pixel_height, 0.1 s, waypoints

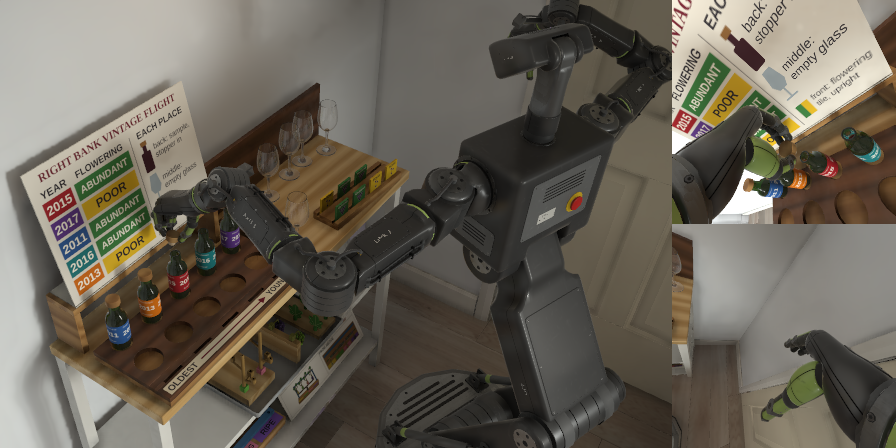R 500 924 1742, 0 100 0, -35 0 94, 96, tips 15 -12 123, 21 106 124, 4 106 125, -13 107 122, -28 104 102. L -296 1056 1203, -23 97 -4, 86 18 -47, 21, tips 15 -29 124, 24 -64 125, 6 -65 125, -10 -43 56, -22 -42 51. Base. Camera 1256, 3 65 76, 100 -4 0

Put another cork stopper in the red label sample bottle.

R517063331500499501500 L176239182500500499485t500489497i499505499m500507498r500500500l501501501 B500500500
